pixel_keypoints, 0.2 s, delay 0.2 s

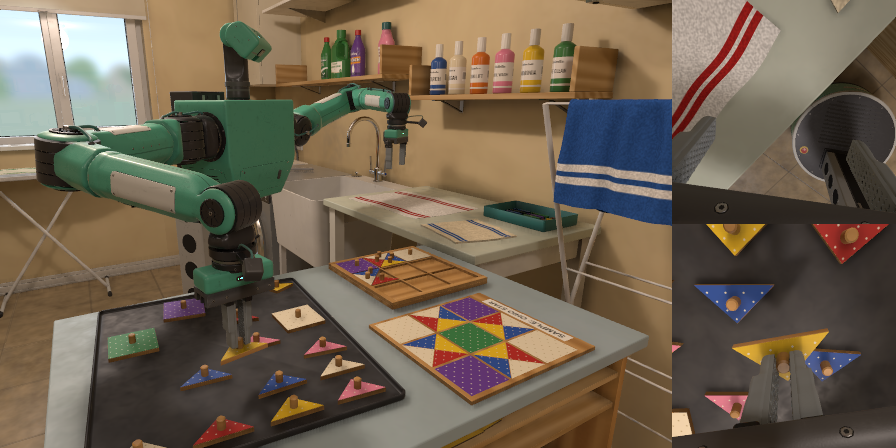R -152 177 704, 0 97 26, -77 16 -61, 11. L 214 -216 1610, 1 96 26, -50 23 -84, 110. Base. Camera 439, -1 -96 -26

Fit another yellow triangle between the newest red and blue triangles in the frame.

R450523633455615626448621632 L559357500551412500565405500 B500500500
